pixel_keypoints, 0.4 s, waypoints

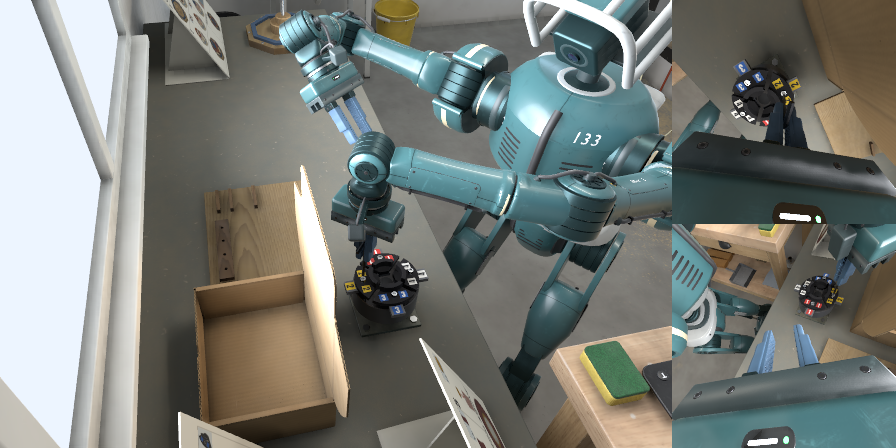R 42 -171 1012, 51 84 17, -68 52 -52, 28. L 50 50 942, -1 70 71, -88 -34 32, 5. Base. Camera 878, 2 -70 -71

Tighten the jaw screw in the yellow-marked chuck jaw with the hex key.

R489278500529355500513371500 L531466500522543494533540506 B500500500
